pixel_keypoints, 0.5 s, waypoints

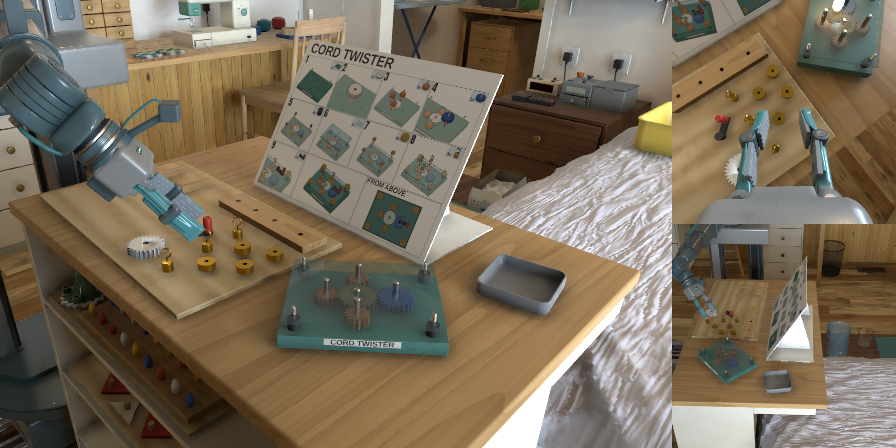R -196 -6 756, 62 62 47, 20 46 -86, 40. Base. Camera 430, 2 -90 -44

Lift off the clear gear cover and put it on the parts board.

R293444473390480429378529468 B500500500
